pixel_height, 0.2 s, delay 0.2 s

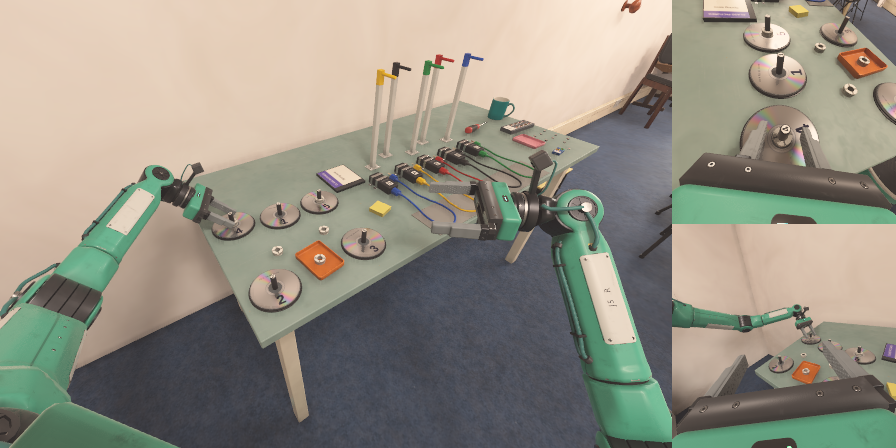R 183 321 428, -98 7 20, 20 -2 98, 110. L -311 550 676, 74 66 13, 18 0 -98, 49. Camera 585, 0 65 76, 100 0 0

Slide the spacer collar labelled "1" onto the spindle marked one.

R436205264500500500500 L230218030500500500500
